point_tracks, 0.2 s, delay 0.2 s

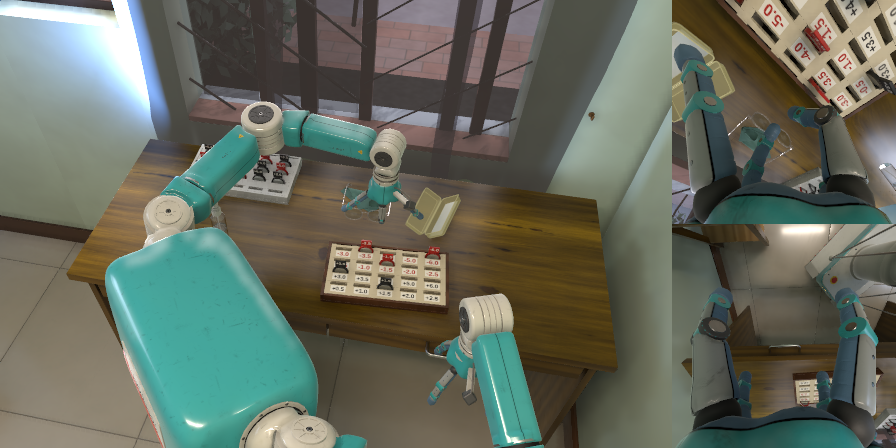R 236 289 1104, -1 67 75, -53 -64 56, 126, tips 0 -73 123, 72 0 123, 0 72 123, -72 0 123. L 114 -22 1470, 0 66 75, -13 74 -66, 17, tips 0 15 123, 93 0 112, 0 -15 123, -94 0 111. Base. Camera 1197, 0 -67 -75
0: (474.0, 346.1, 1.015)
1: (488.9, 411.3, 1.063)
2: (437.7, 349.5, 1.145)
3: (0.000, -0.073, 0.123)
4: (0.072, 0.000, 0.123)
5: (0.000, 0.072, 0.123)
6: (-0.072, 0.000, 0.123)
10: (384.4, 179.0, 1.380)
11: (380.7, 219.5, 1.458)
12: (381.9, 208.7, 1.482)
13: (0.000, 0.015, 0.123)
14: (0.093, 0.000, 0.112)
15: (0.000, -0.015, 0.123)
16: (-0.094, 0.000, 0.111)
base: (0.000, 0.000, 0.000)

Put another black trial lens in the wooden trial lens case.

10: (343.3, 164.2, 1.406)
11: (341.5, 204.8, 1.484)
12: (343.5, 194.4, 1.508)
14: (0.096, 0.000, 0.108)
16: (-0.097, 0.000, 0.107)
